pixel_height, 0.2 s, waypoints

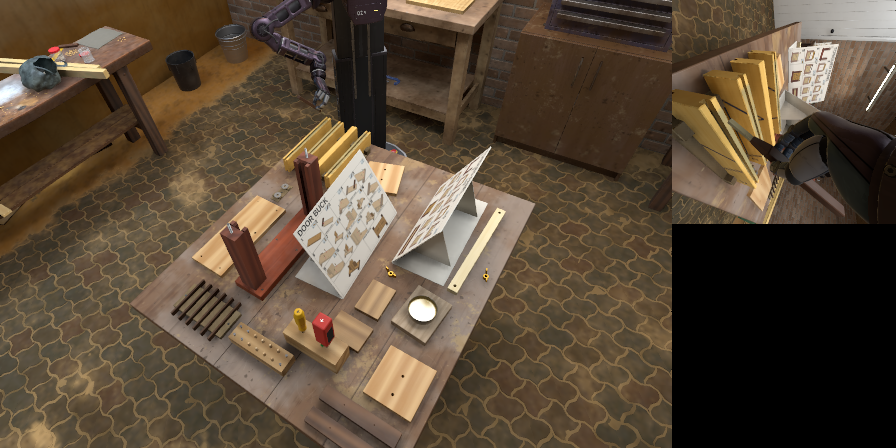R -168 1066 1547, -52 63 -58, 74 -1 -67, 9, tips 13 29 104, 20 51 105, 5 51 105, -8 35 48, -16 30 49. Base. Camera 1232, -6 77 64, 100 8 0

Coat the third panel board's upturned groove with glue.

R316107155500500500491t502516494i499492497m500492497r500500500l501500500 B500500500
